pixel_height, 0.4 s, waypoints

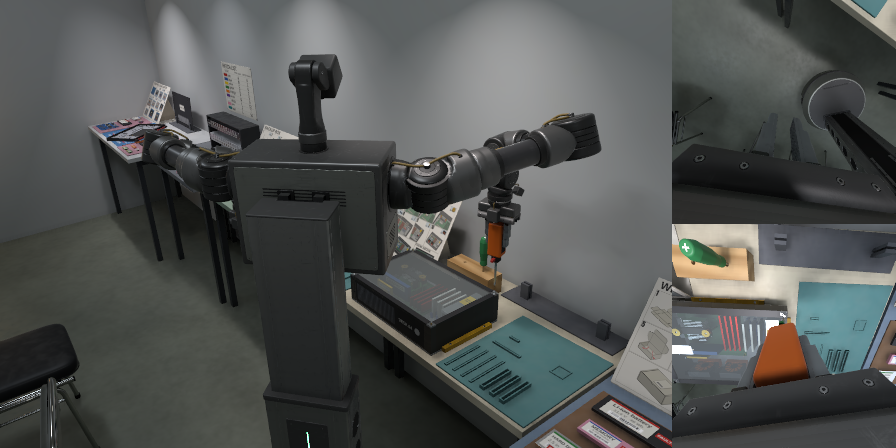R 424 770 1484, 0 100 0, 76 0 -65, 42. L -342 823 1654, 0 100 0, 74 0 -67, 20. Base. Camera 1054, -3 42 91, 100 7 0

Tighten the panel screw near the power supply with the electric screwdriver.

R496243272500500500490 L248245232 B500500500
